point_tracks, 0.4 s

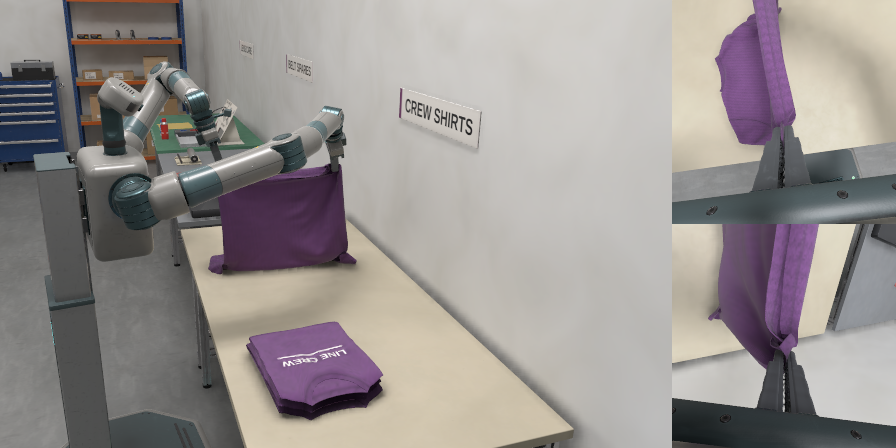R -5 -208 2286, 4 55 83, -25 -80 55, 4. L -388 -175 2165, 27 88 40, 32 31 -90, 3. Base. Camera 1750, 1 -94 -33
0: (332.2, 144.3, 2.186)
1: (334.4, 168.4, 2.280)
2: (332.8, 163.6, 2.292)
10: (210.7, 140.1, 2.117)
11: (223.3, 173.1, 2.154)
12: (222.2, 171.5, 2.175)
base: (0.000, 0.000, 0.000)

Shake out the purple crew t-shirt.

0: (324.9, 141.5, 2.232)
1: (326.7, 165.2, 2.326)
2: (324.7, 160.3, 2.339)
10: (206.3, 138.6, 2.137)
11: (218.9, 171.3, 2.177)
12: (217.3, 169.7, 2.198)
base: (-0.002, -0.003, -0.051)
